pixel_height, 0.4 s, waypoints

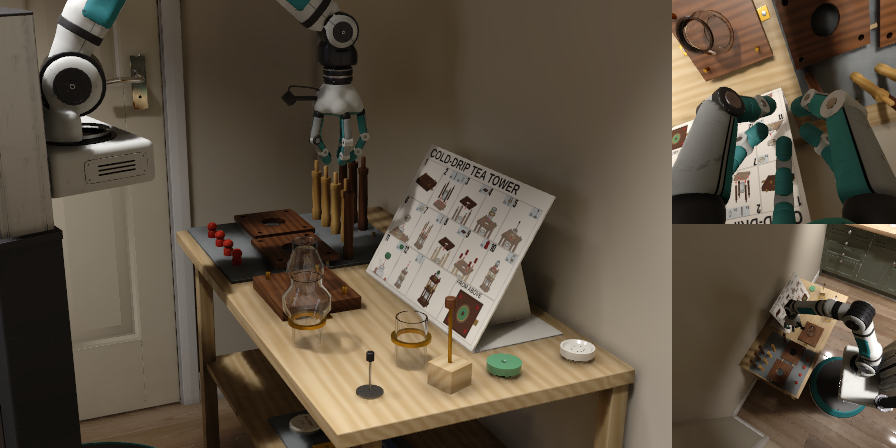R 3 459 1843, 0 100 0, 78 0 62, 34, tips 0 -26 147, 23 -8 146, 15 20 146, -15 20 146, -24 -8 146. Base. Camera 715, 0 31 95, 100 0 0

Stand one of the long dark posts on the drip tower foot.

R348172201500471500524t500490500i511496500m507510500r493510500l488496500 B500500500
